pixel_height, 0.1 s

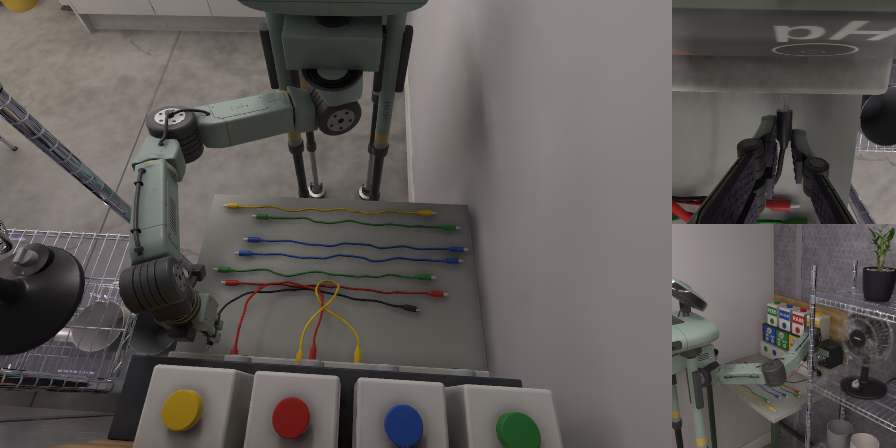R -267 729 131, 0 100 -8, -100 0 5, 12. Base. Camera 802, -2 89 45, 100 2 0

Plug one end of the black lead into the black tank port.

R208333073500499500488 B500500500
